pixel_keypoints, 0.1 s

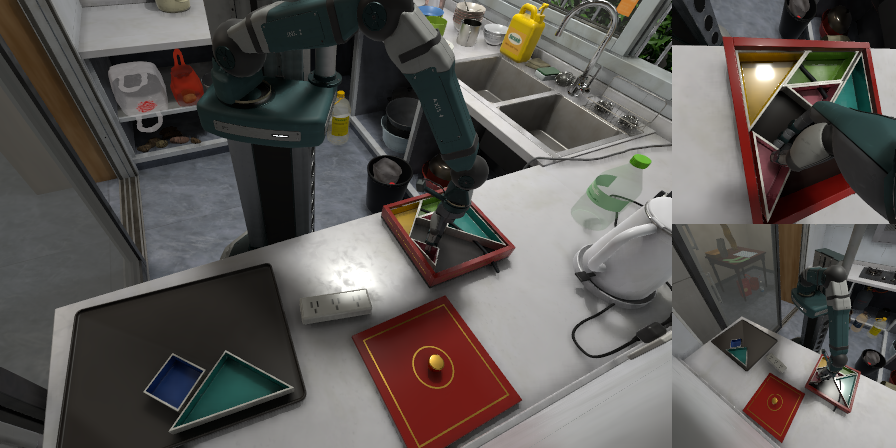R 241 58 889, -32 91 25, 34 -13 93, 3, tips 15 37 125, 21 55 126, 4 57 125. Base. Camera 1494, 5 -65 -76

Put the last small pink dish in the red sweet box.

R610468500591533496592530504t500496500i500504500m500505500 B500500500
